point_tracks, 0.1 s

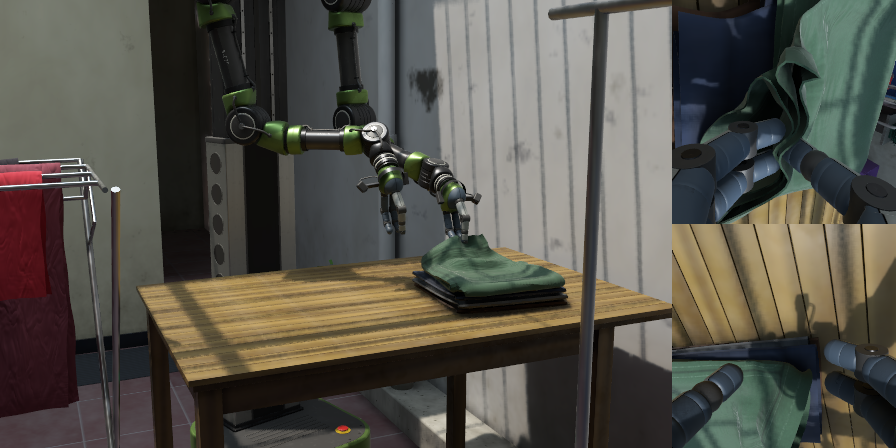R 153 8 1942, 16 99 6, -21 -2 98, 53, tips 0 -36 146, 12 34 147, -12 34 146. L 320 36 1963, 17 90 -40, 24 -43 -87, 0, tips 0 6 146, 12 -8 147, -12 -9 147. Base. Camera 1328, -1 -98 -18
0: (389.1, 178.7, 1.935)
1: (400.8, 226.7, 1.906)
2: (392.3, 226.0, 1.977)
3: (0.000, -0.036, 0.146)
4: (0.012, 0.034, 0.147)
5: (-0.012, 0.034, 0.146)
10: (450.9, 195.2, 2.010)
11: (463.4, 235.8, 1.954)
12: (460.3, 239.1, 1.971)
13: (0.000, 0.006, 0.146)
14: (0.012, -0.008, 0.147)
15: (-0.012, -0.009, 0.147)
base: (0.000, 0.000, 0.000)

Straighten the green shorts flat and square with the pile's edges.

0: (389.1, 178.7, 1.935)
1: (400.9, 226.7, 1.906)
2: (392.3, 226.0, 1.978)
4: (0.012, 0.035, 0.146)
5: (-0.012, 0.035, 0.147)
10: (454.0, 184.4, 1.992)
11: (465.9, 225.4, 1.936)
12: (462.8, 228.7, 1.954)
13: (0.000, -0.013, 0.136)
14: (0.012, 0.007, 0.141)
15: (-0.012, 0.006, 0.141)
